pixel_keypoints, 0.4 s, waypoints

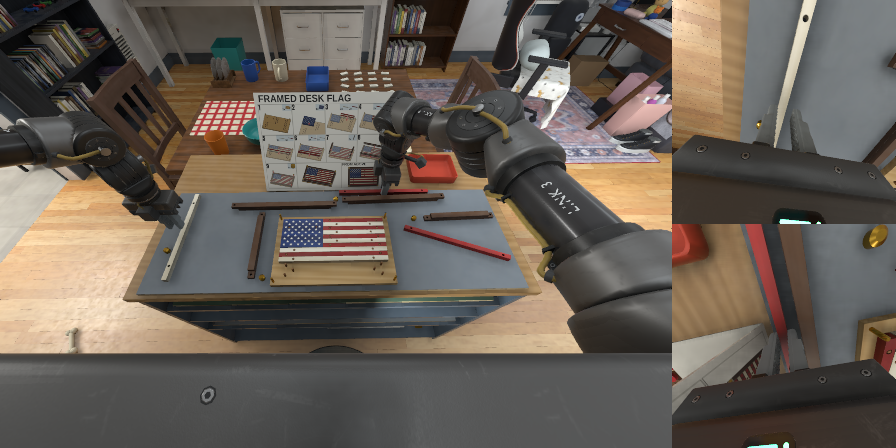R 160 -116 804, 0 56 83, 2 83 -56, 12. L -458 0 685, 0 56 83, 100 -2 2, 19. Base. Head 0 56. Camera 638, 0 -56 -83

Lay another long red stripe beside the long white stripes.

R554399477547438476547445484 B500500500
